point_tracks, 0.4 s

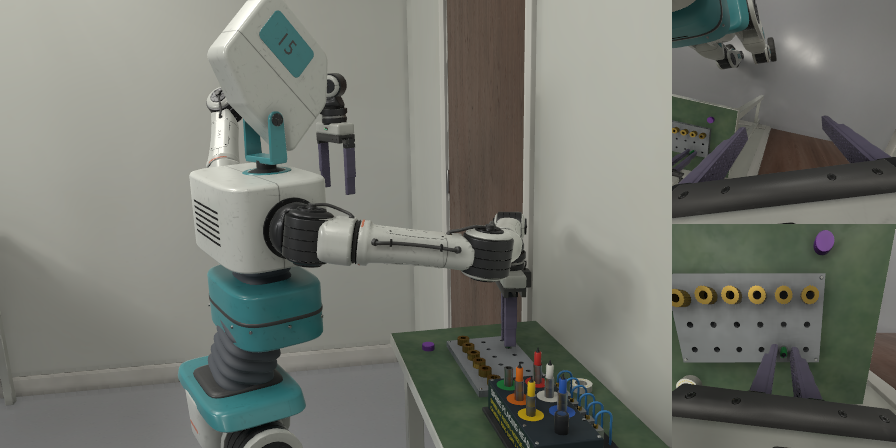R 387 255 1503, 5 97 23, 5 -23 97, 22. L 5 -99 1757, 5 97 23, -45 -18 87, 128. Base. Camera 652, -5 -97 -23
0: (508.1, 286.1, 1.476)
1: (509.5, 340.7, 1.483)
2: (505.8, 333.2, 1.524)
10: (334.3, 139.3, 1.729)
11: (324.3, 181.5, 1.821)
12: (350.2, 189.0, 1.692)
base: (0.000, 0.000, 0.000)

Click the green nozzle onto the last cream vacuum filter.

0: (508.0, 288.9, 1.477)
1: (508.5, 341.5, 1.495)
2: (506.7, 337.9, 1.515)
